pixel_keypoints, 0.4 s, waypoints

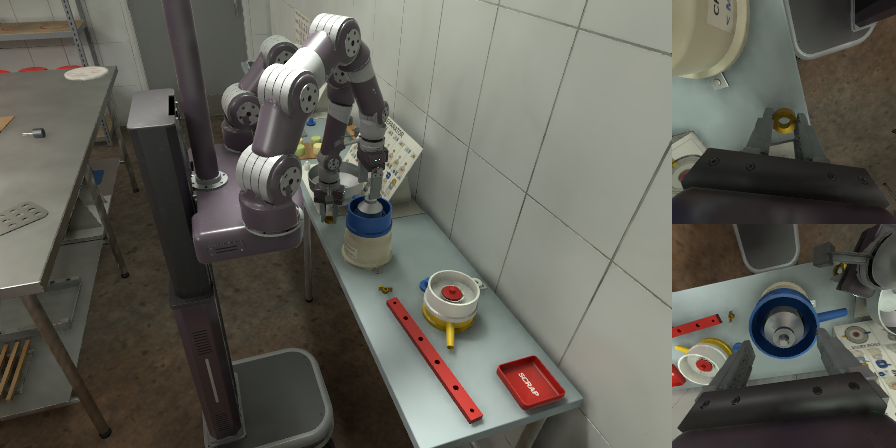R 95 -109 1244, -2 82 58, -30 -56 78, 87. L -23 -20 1469, -1 81 59, -99 -11 13, 31. Base. Camera 1688, 1 -81 -58

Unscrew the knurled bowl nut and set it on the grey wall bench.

R536396510 L492450506486494505498496506 B500500500
